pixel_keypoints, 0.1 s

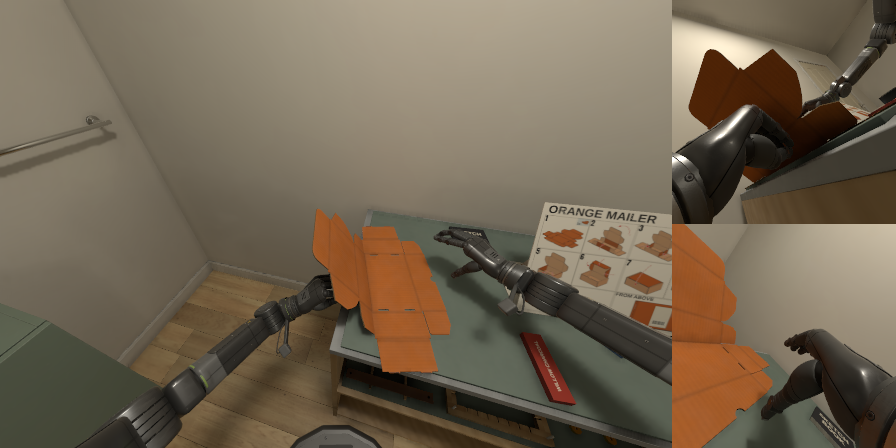R 318 91 642, -40 18 90, -38 -93 2, 96, tips 15 -12 123, 21 106 124, 4 107 126, -13 107 122, -28 104 102. L 30 201 634, 91 6 40, -29 78 55, 0, tips 14 -41 124, 21 -51 126, 4 -49 125, -12 -51 122, -28 -53 109. Base. Head 0 38. Camera 1397, 0 -76 -65

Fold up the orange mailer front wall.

R642538517609568518593513507t500501501i500500500m500500500r500500500 L469608500t501498499i499503499m500501500r500500500l500499500 B500500500 E500500
